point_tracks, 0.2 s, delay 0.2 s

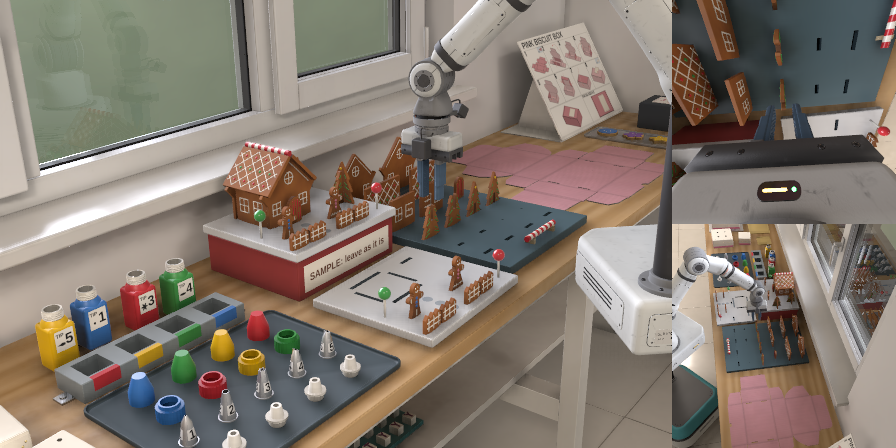R 185 -63 1589, 4 93 36, 76 21 -62, 24. Base. Camera 639, -4 -93 -36
0: (430.7, 130.5, 1.546)
1: (421.3, 188.7, 1.603)
2: (440.0, 192.7, 1.576)
base: (0.000, 0.000, 0.000)

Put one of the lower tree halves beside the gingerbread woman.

0: (430.5, 134.5, 1.550)
1: (420.8, 192.2, 1.607)
2: (439.5, 196.4, 1.580)
